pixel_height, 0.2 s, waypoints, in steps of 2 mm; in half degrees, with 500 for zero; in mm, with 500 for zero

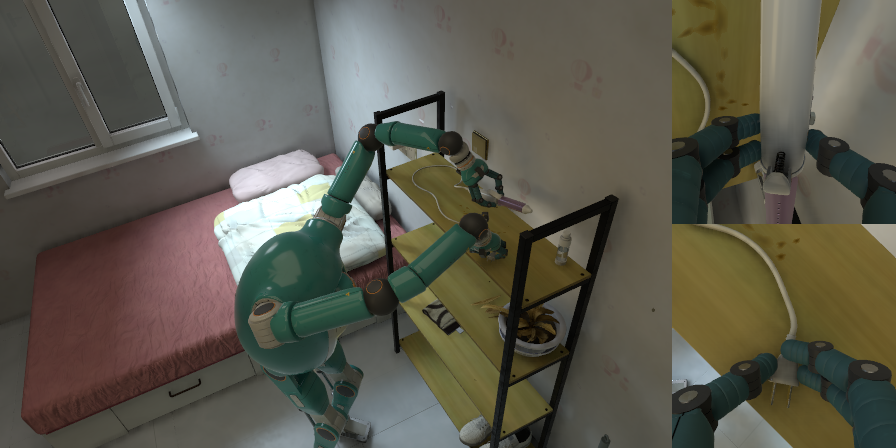R 330 1037 1072, 35 83 43, 92 -21 -34, 8, tips 0 -14 145, 12 6 144, -12 17 147. L 378 967 1243, 57 80 -18, 74 -41 53, 27, tips 0 22 145, 12 -22 146, -12 -22 146. Camera 2219, -8 63 77, 99 13 0

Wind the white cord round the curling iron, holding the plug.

R490247600500500499492t500509496i500498500m500488496 L494192636500500500485t500477491i500519493m500519493
